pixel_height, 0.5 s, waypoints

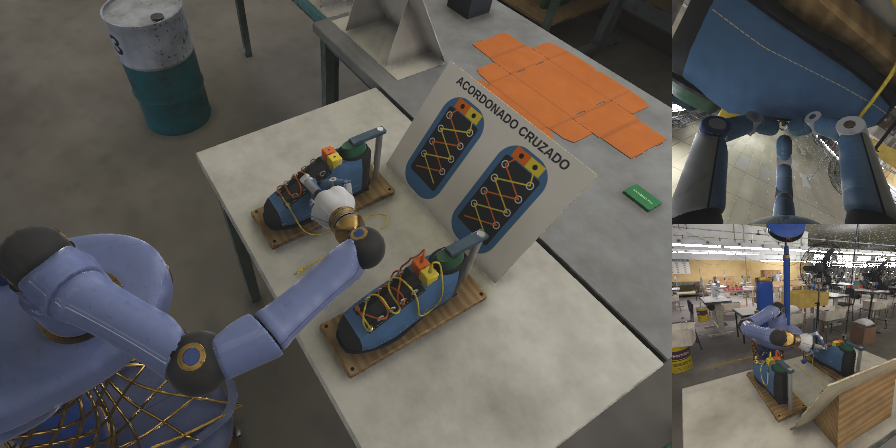R -42 728 666, -37 32 87, -91 8 -41, 12, tips 0 -15 133, 12 7 132, -12 7 133. Base. Camera 856, 0 79 61, 100 0 0

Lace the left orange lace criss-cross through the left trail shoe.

R314182123499500500494t500505500i497498500m504497500 B500500500
